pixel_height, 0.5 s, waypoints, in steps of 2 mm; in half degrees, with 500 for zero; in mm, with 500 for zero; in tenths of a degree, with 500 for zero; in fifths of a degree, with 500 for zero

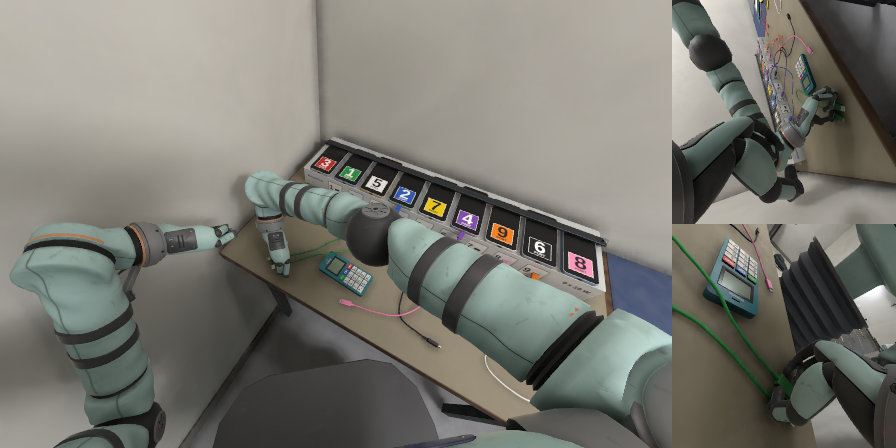R -123 568 270, -10 99 -2, 28 1 -96, 11, tips 14 24 89, 14 58 92, 5 36 62. L -226 396 257, -11 71 70, -99 0 -15, 14, tips 14 -21 90, 14 -58 91, 5 -36 62. Base. Head -9 46. Camera 1330, 2 82 58, 100 -2 0

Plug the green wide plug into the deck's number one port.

R282265381508500502509t500492505i499499500m500500500 L214231467500500500501t500500500i500500500 B500500500
